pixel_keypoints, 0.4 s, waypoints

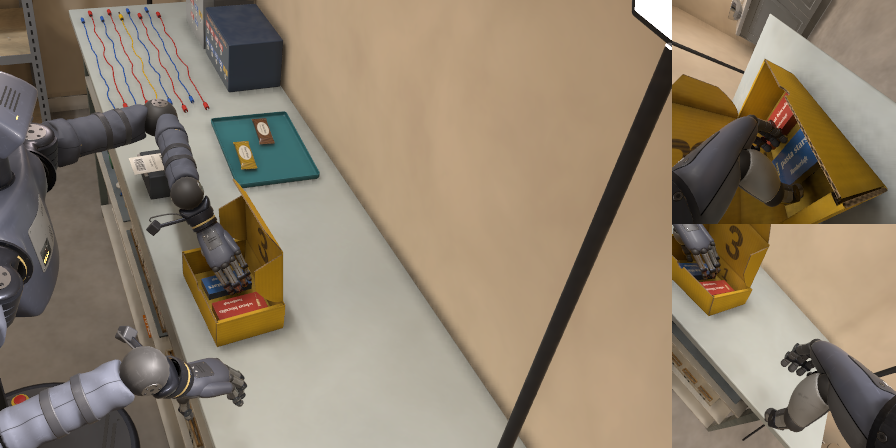R -223 311 1314, -4 73 68, 77 -41 49, 64, tips 15 7 124, 21 86 125, 4 86 125, -12 87 122, -27 85 110. L -251 126 1739, 24 63 74, -44 -60 66, 64, tips 15 -7 124, 21 -85 125, 5 -88 125, -12 -86 122, -27 -88 109. Base. Camera 1260, 10 -76 -64

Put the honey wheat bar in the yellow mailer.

R367701500353781501391745499t500500500i500500500m500500500r500500500l500502499 L366497473379531474391563476t500499500i500500500m499502501r500500500l500499500 B500500500
